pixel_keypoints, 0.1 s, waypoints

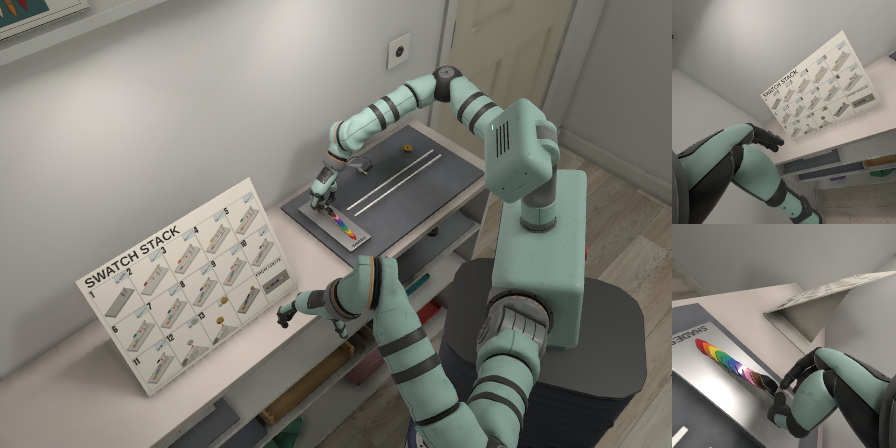R -31 -43 1554, 3 70 72, -76 49 -44, 1, tips 15 29 90, 15 47 91, 6 37 57. L -36 171 994, 0 67 75, 96 22 -19, 81, tips 13 10 103, 18 -89 104, 3 -90 105. Base. Camera 1184, 0 -67 -75

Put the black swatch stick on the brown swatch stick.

R485423503489474501485477503t500502499i500499500m500500500 L476588500 B500500500
